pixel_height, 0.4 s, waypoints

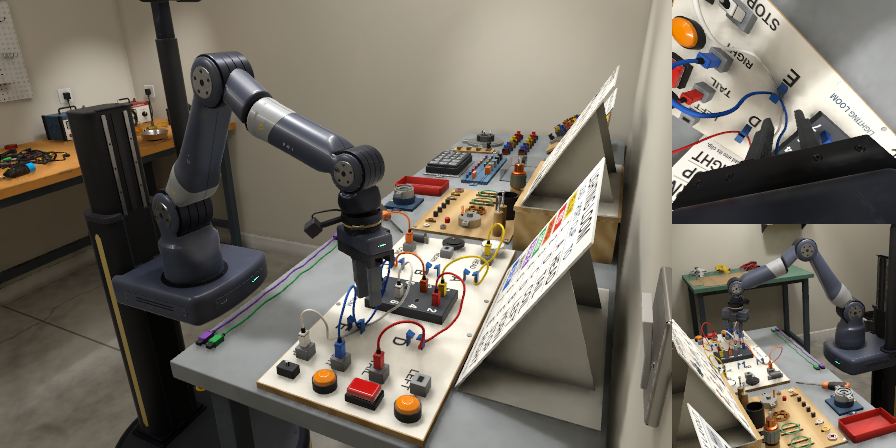R 31 437 754, 4 100 -8, -47 9 88, 32. Base. Camera 511, -2 37 93, 100 6 0

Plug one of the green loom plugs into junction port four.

R363261131514533512500 B500500500
